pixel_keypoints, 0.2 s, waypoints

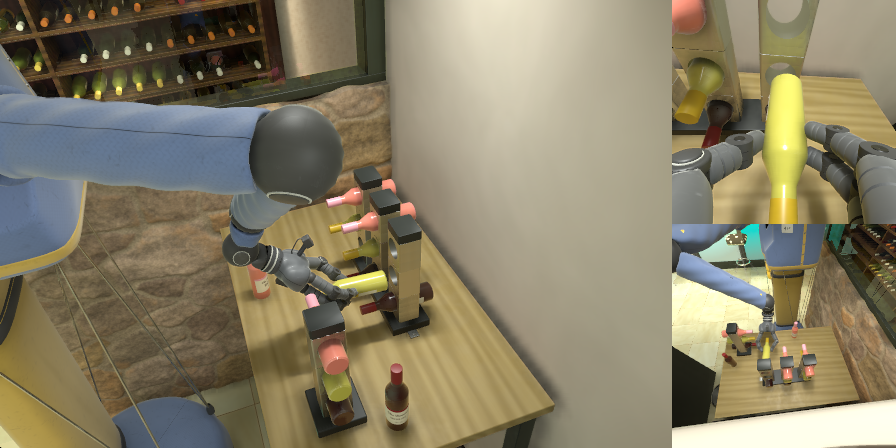R 16 147 1193, 82 36 44, 20 54 -82, 39, tips 0 -31 176, 15 31 178, -15 30 178. Base. Camera 1010, -8 -79 -61

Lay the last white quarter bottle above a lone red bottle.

R464568500505585495511601503t500519493i500484495m500485495 B501501500
